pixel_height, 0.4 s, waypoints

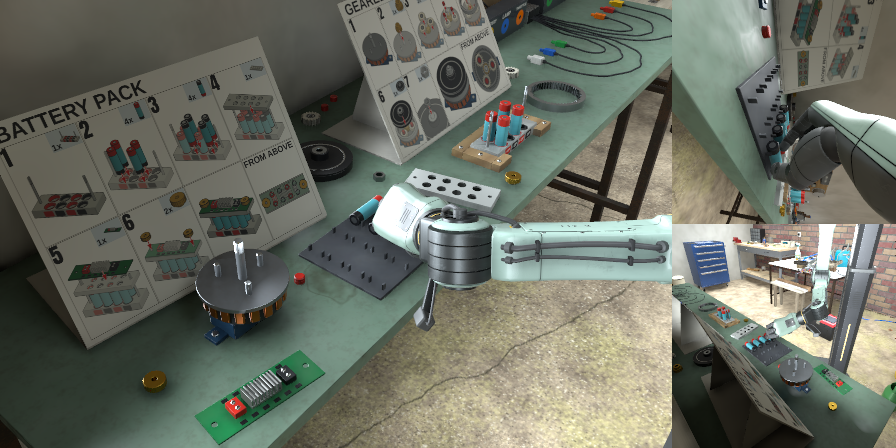R 127 610 793, 42 63 65, -76 -14 63, 11, tips 20 35 148, 21 78 150, 8 52 89, -13 49 79. Base. Camera 642, -1 60 80, 100 1 0

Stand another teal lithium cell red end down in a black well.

R423238022500500500499t500500500i500499500m500500500r500500500
